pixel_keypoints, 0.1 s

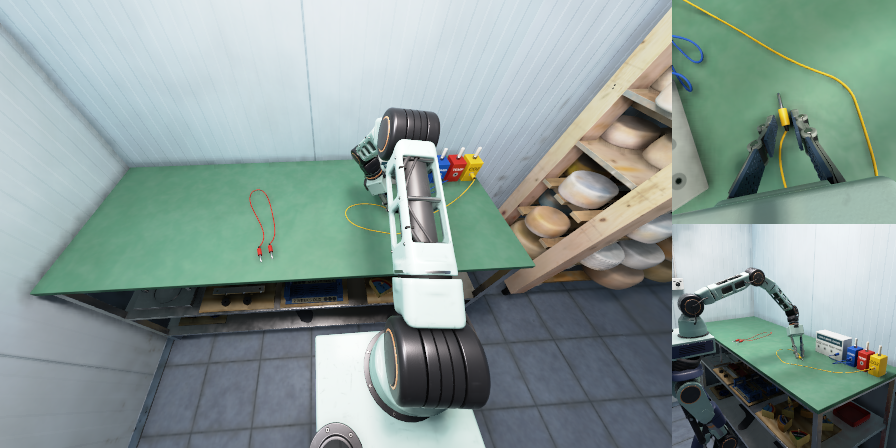R 228 -70 932, 48 61 63, -18 77 -61, 27. Base. Head -4 52. Camera 716, 0 -62 -79

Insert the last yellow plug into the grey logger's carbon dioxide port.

R543443501554472492553477510 B500500500
